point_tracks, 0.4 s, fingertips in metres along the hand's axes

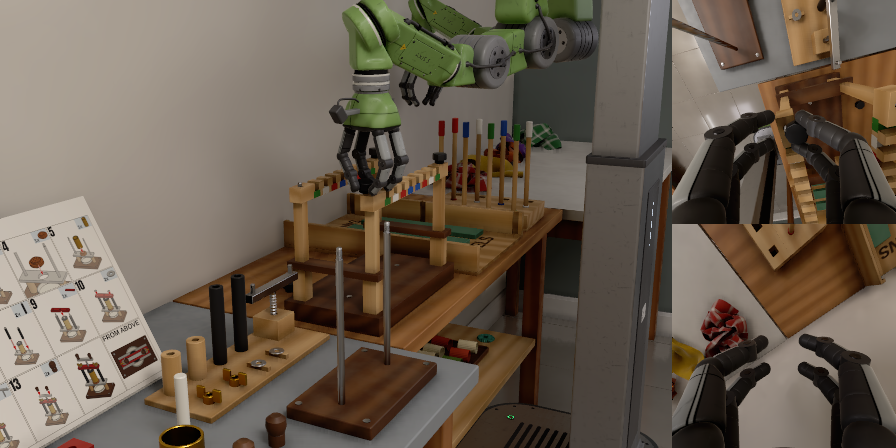R 239 -346 2252, -1 97 24, -90 10 -43, 33, tips 18 -25 146, 18 25 147, -18 24 146, -18 -25 147. L 59 -66 1311, 2 96 27, -71 -18 68, 22, tips 19 20 146, 18 -18 147, -18 -18 146, -18 17 146. Base. Camera 1301, -2 -96 -26
0: (421.6, 56.1, 2.223)
1: (428.1, 99.5, 2.264)
2: (411.9, 100.1, 2.241)
3 thumb: (0.018, -0.025, 0.146)
4 index: (0.018, 0.025, 0.147)
5 middle: (-0.018, 0.024, 0.146)
6 ring: (-0.018, -0.025, 0.147)
10: (370.5, 108.9, 1.279)
11: (361.7, 180.7, 1.326)
12: (380.8, 184.3, 1.297)
13 thumb: (0.019, 0.020, 0.146)
14 index: (0.018, -0.018, 0.147)
15 middle: (-0.018, -0.018, 0.146)
16 ring: (-0.018, 0.017, 0.146)
base: (0.000, 0.000, 0.000)

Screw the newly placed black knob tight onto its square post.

0: (421.5, 56.2, 2.224)
1: (427.9, 99.5, 2.264)
2: (411.9, 100.1, 2.241)
5 middle: (-0.018, 0.023, 0.147)
6 ring: (-0.018, -0.024, 0.147)
10: (370.7, 108.9, 1.279)
11: (356.5, 182.8, 1.310)
12: (385.2, 182.0, 1.313)
13 thumb: (0.017, 0.023, 0.147)
14 index: (0.018, -0.020, 0.147)
15 middle: (-0.018, -0.020, 0.146)
16 ring: (-0.018, 0.025, 0.147)
